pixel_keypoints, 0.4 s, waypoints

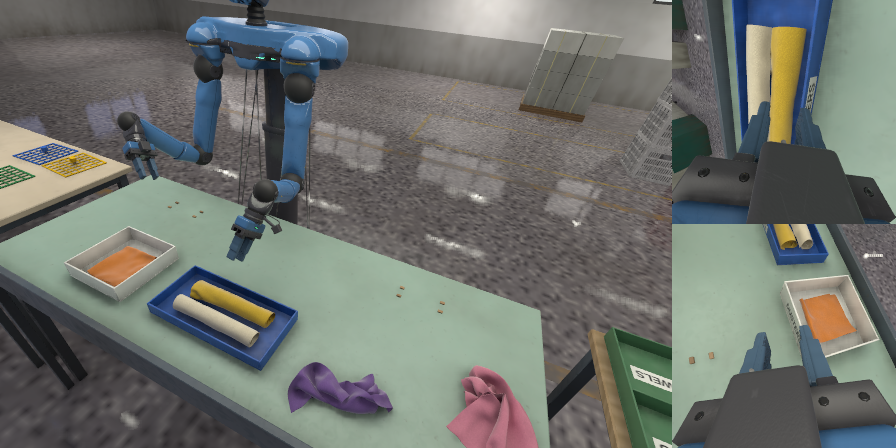R -680 -178 1184, 40 91 -13, -50 10 -86, 36. L -312 100 1018, -42 91 0, 37 17 91, 32. Base. Camera 824, 8 -81 -58

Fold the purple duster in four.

R303383500 L416494500405547500395545500 B500581500
